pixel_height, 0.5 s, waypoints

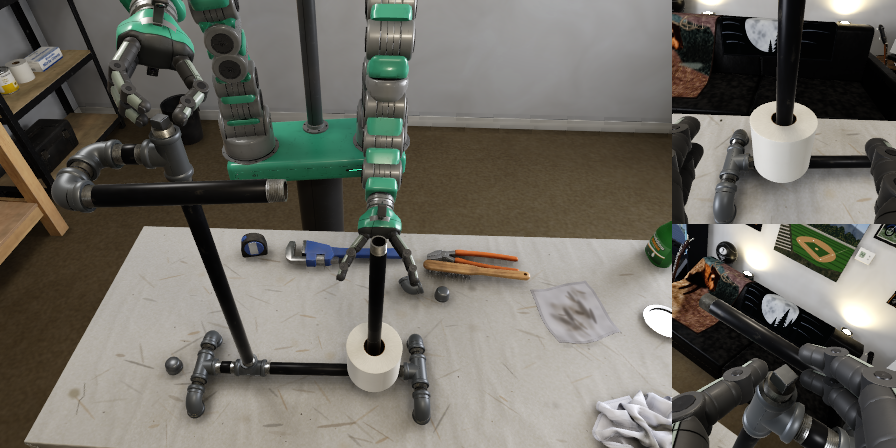R -218 256 467, 21 34 -91, -85 -39 -34, 24, tips 0 -21 145, 12 20 146, -12 20 147. L 60 702 569, -9 38 -92, -100 0 10, 126, tips 0 75 146, 12 -74 147, -12 -74 147. Camera 925, -3 70 72, 100 4 0

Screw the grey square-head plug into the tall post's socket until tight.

R159110667500450500495t500504500i500497500m500500500 L377275223500500500500t500500500i500501500m500500500
